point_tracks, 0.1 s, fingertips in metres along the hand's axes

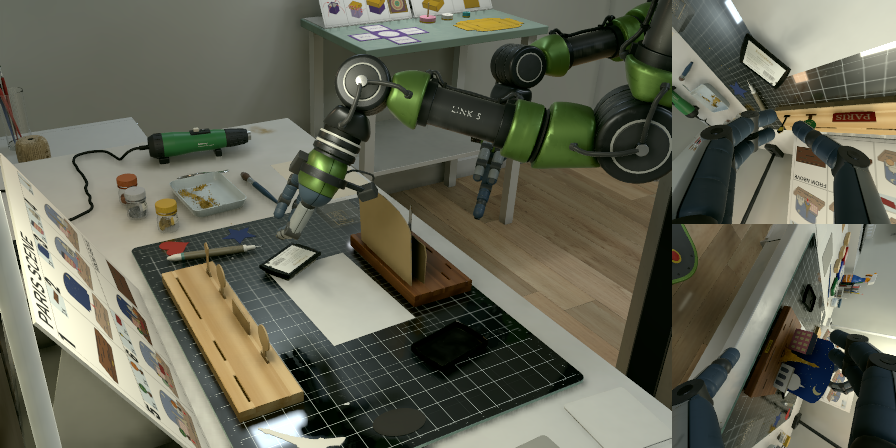R 246 -52 1218, -33 84 -43, -8 -48 -87, 99, tips 0 -59 146, 12 57 146, -12 57 147. L -72 -3 1055, -46 56 69, -11 73 -67, 17, tips 0 18 145, 12 -17 147, -12 -17 147. Base. Camera 634, 0 -88 -47
0: (498.2, 135.8, 1.270)
1: (478.2, 209.6, 1.270)
2: (485.1, 173.1, 1.166)
3 thumb: (0.000, -0.059, 0.146)
4 index: (0.012, 0.057, 0.146)
5 middle: (-0.012, 0.057, 0.147)
10: (322.1, 170.5, 0.973)
11: (283.4, 230.5, 1.043)
12: (287.3, 211.7, 1.068)
13 thumb: (0.000, 0.018, 0.145)
14 index: (0.012, -0.017, 0.147)
15 middle: (-0.012, -0.017, 0.147)
base: (0.000, 0.000, 0.000)

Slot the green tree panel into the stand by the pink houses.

0: (498.3, 135.8, 1.270)
1: (478.2, 209.7, 1.271)
2: (485.2, 173.0, 1.166)
4 index: (0.012, 0.058, 0.146)
5 middle: (-0.012, 0.058, 0.147)
10: (295.1, 182.6, 0.959)
11: (259.2, 237.8, 1.037)
12: (273.4, 222.8, 1.061)
14 index: (0.012, -0.017, 0.146)
15 middle: (-0.012, -0.017, 0.146)
